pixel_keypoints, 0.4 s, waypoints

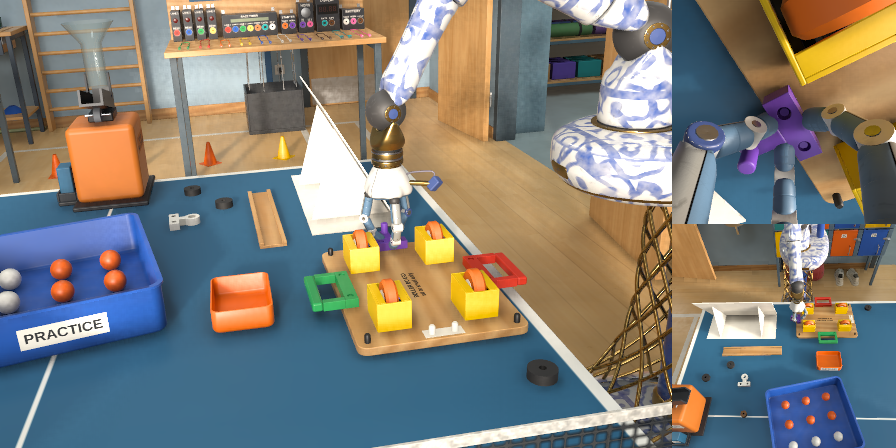R 105 27 1348, 6 93 36, -73 29 -62, 21, tips 0 -14 145, 20 13 145, -15 9 145. Base. Camera 566, -5 -93 -37

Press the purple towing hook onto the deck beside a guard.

R551432500560514501544524499t500498500i502500500m498501500 B500500500
